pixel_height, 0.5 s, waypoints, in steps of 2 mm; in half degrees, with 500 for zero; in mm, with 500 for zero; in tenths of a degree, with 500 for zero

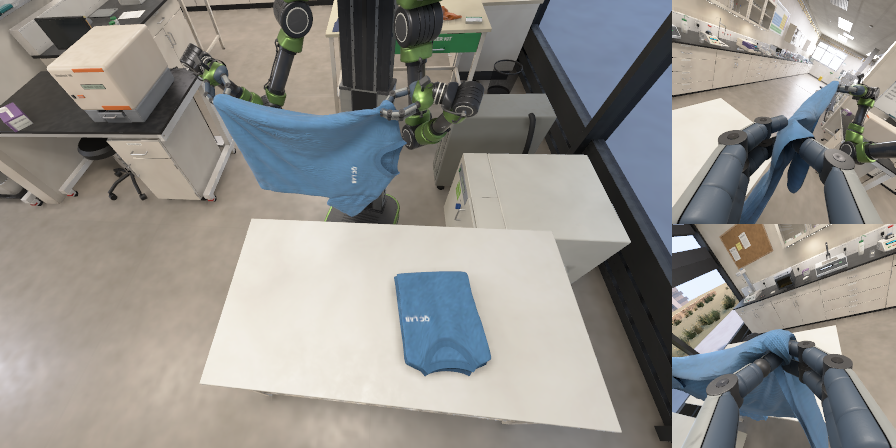R -426 562 887, 24 31 -92, -94 31 -14, 0, tips 0 -10 145, 12 5 147, -12 5 146. L 103 562 782, -95 21 -25, -31 -34 89, 0, tips 0 4 145, 12 -4 147, -12 -2 146. Base. Camera 1960, -6 83 56, 100 8 0

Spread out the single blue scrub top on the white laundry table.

R222098696501502496500t500531480i500475486m500476486 L384106696504505503500t500470480i500526484m500524485 B500500500
